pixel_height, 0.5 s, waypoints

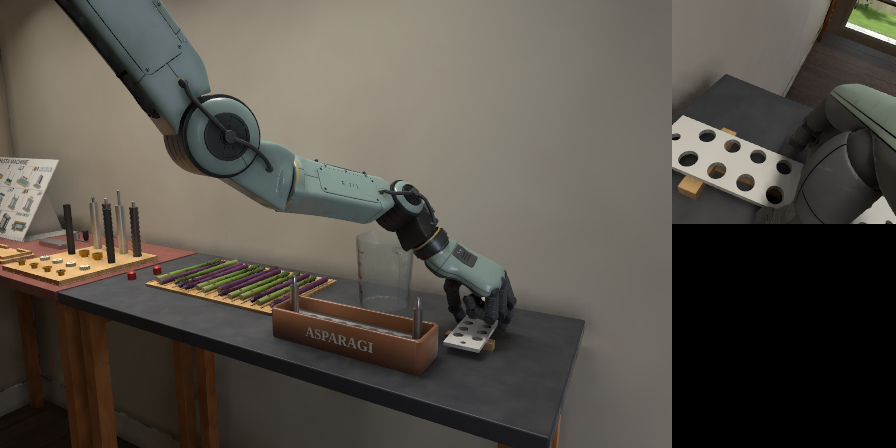R 261 330 835, 19 94 28, 86 -2 -52, 35, tips 19 19 148, 20 93 150, 8 53 90, -13 48 80. Base. Camera 354, 0 18 98, 100 0 0

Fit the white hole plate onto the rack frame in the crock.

R480317024500500500483t501517498i502484498m500500494r500500494
